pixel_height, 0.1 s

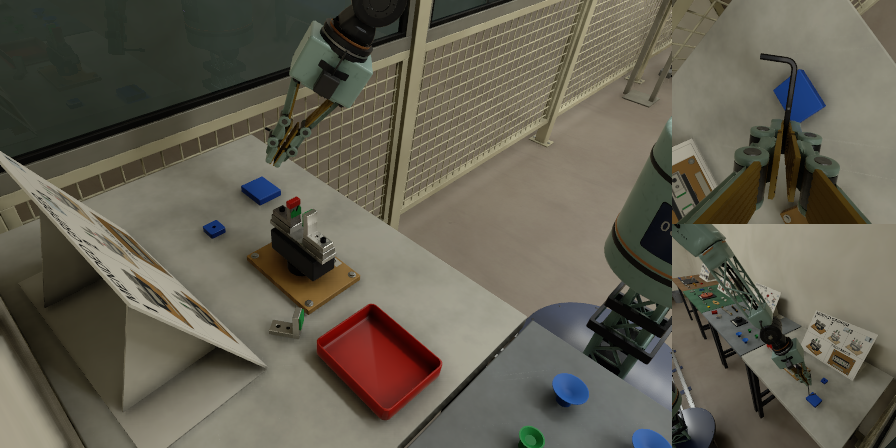R -95 514 818, -49 87 0, 87 49 -1, 4. Camera 635, 2 64 76, 100 -3 0

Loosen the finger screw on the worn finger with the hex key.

R276146133497503514496
